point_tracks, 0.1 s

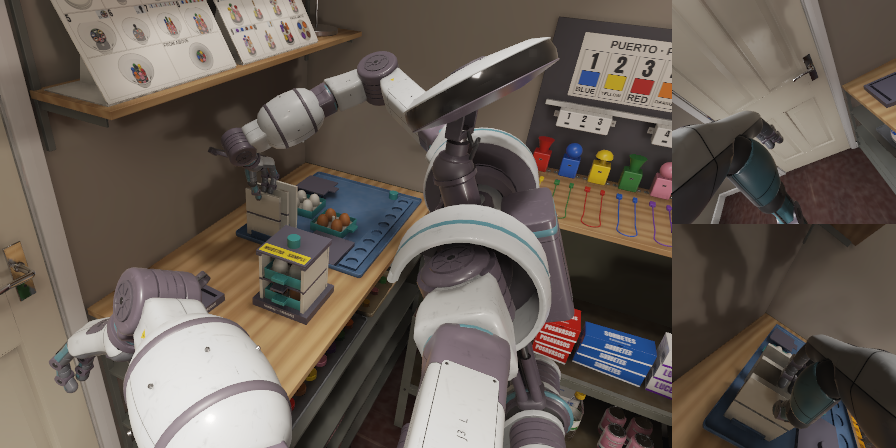R -240 -106 1625, 0 80 60, 46 -53 71, 22, tips 22 37 154, 29 79 155, 6 79 155. L -338 253 769, -7 86 51, 96 20 -22, 119, tips 22 14 152, 30 -130 154, 6 -130 154. Base. Camera 931, 5 -86 -51
0: (258.0, 158.2, 1.553)
1: (257.8, 193.7, 1.610)
2: (265.0, 187.5, 1.640)
3: (0.022, 0.037, 0.154)
4: (0.029, 0.079, 0.155)
5: (0.006, 0.079, 0.155)
10: (102.3, 328.5, 0.708)
11: (155.2, 399.4, 0.754)
12: (77.7, 374.9, 0.784)
13: (0.022, 0.014, 0.152)
14: (0.030, -0.130, 0.154)
15: (0.006, -0.130, 0.154)
base: (0.000, 0.000, 0.000)

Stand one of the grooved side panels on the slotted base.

0: (258.4, 161.2, 1.559)
1: (258.1, 196.5, 1.616)
2: (265.3, 190.3, 1.645)
10: (102.8, 328.6, 0.708)
11: (155.7, 399.4, 0.754)
12: (78.2, 374.9, 0.785)
